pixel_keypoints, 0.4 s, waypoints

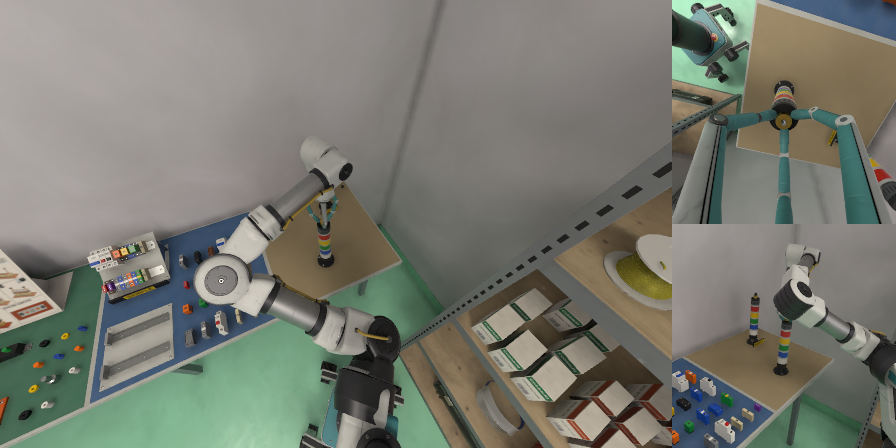R -45 -9 820, 0 60 80, -17 -79 59, 25, tips 0 -20 199, 17 9 199, -15 9 199. Base. Head -74 53. Camera 947, 0 -60 -80

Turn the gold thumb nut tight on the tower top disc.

R485461500493500504481490496t500498500i501501499m497502500 B500500500
